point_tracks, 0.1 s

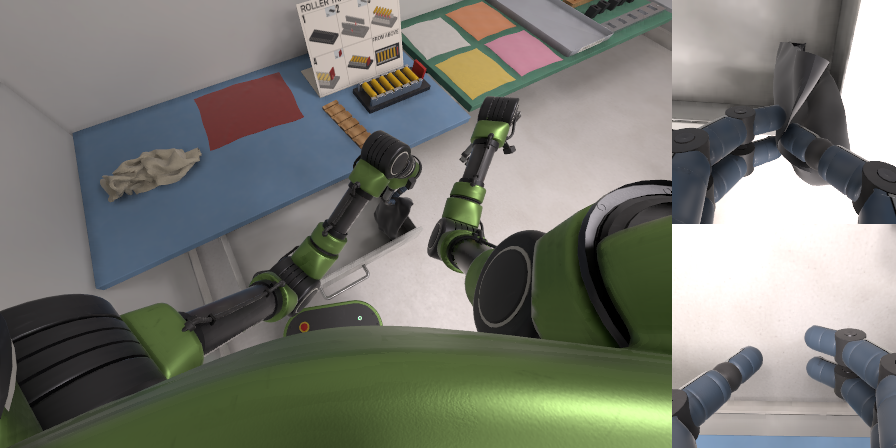R 459 -222 844, 0 41 91, -82 53 -24, 28, tips 0 -23 146, 12 22 147, -12 22 147. L 162 -77 715, 1 41 91, 89 -42 18, 0, tips 0 6 141, 12 -7 144, -12 -7 144. Base. Head -9 66. Camera 1544, 0 -41 -91
0: (491.5, 130.5, 0.734)
1: (476.0, 153.7, 0.850)
2: (466.2, 160.4, 0.838)
3: (0.000, -0.023, 0.146)
4: (0.012, 0.022, 0.147)
5: (-0.012, 0.022, 0.147)
10: (401.9, 171.0, 0.605)
11: (394.8, 194.6, 0.717)
12: (388.9, 197.4, 0.713)
13: (0.000, 0.006, 0.141)
14: (0.012, -0.007, 0.144)
15: (-0.012, -0.007, 0.144)
base: (0.000, 0.000, 0.000)
head: (-0.149, 1.149)

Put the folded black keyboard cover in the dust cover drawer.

0: (491.6, 130.5, 0.734)
1: (476.0, 153.7, 0.850)
2: (466.2, 160.4, 0.838)
10: (391.4, 179.4, 0.615)
11: (386.7, 201.1, 0.727)
12: (380.9, 204.0, 0.724)
13: (0.000, -0.014, 0.129)
14: (0.012, 0.010, 0.135)
15: (-0.012, 0.010, 0.135)
